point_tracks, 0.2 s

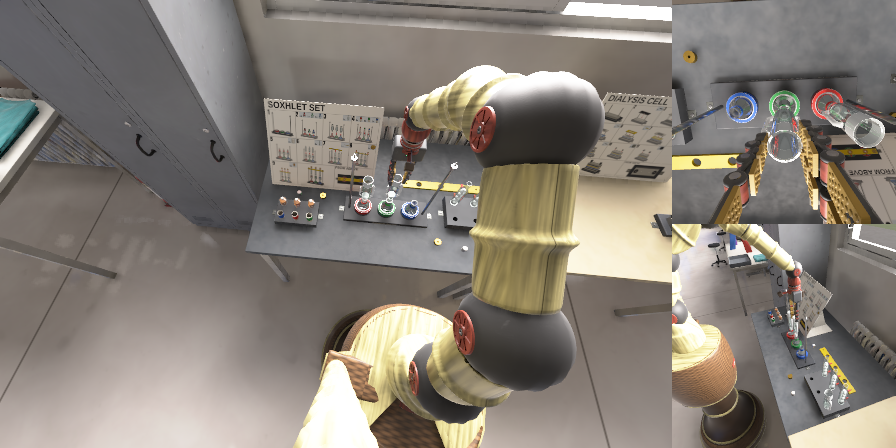R 216 -160 902, 0 42 91, -99 -9 5, 34. Base. Camera 1736, 0 -41 -91
0: (405.2, 154.3, 0.793)
1: (404.7, 177.7, 0.900)
2: (389.1, 176.4, 0.903)
base: (0.000, 0.000, 0.000)

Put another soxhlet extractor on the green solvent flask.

0: (404.9, 155.3, 0.797)
1: (403.8, 178.3, 0.905)
2: (389.5, 177.1, 0.907)
